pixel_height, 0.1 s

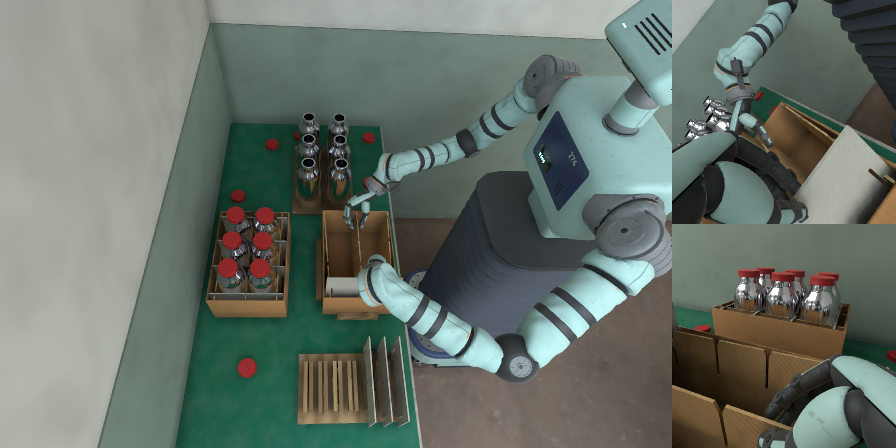R 119 968 617, 2 75 -66, -100 0 -3, 8, tips 13 29 105, 20 49 105, 5 50 105. L 147 881 407, -3 100 0, -11 0 -99, 0, tips 13 -33 105, 20 -46 105, 5 -44 105. Base. Camera 1086, 5 84 54, 100 -6 0

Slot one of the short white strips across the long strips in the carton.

R356225117500500500501t500500500i500500500m500500500 L372280185500500500500t501492497i499502499m500504498 B500500500
